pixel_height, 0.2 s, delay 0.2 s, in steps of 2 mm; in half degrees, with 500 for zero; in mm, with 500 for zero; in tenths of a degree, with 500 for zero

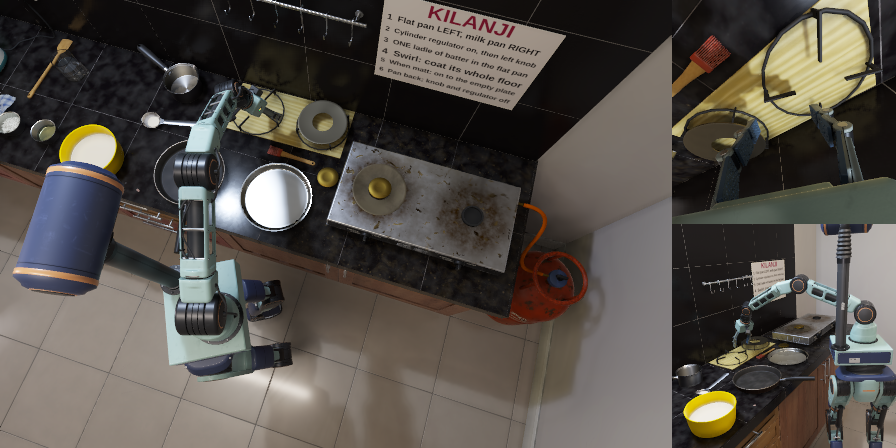R -249 1321 836, 27 89 36, -79 -1 61, 84. Base. Camera 2244, 0 96 29, 100 0 0

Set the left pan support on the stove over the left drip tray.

R269114445500500500500 B500500500
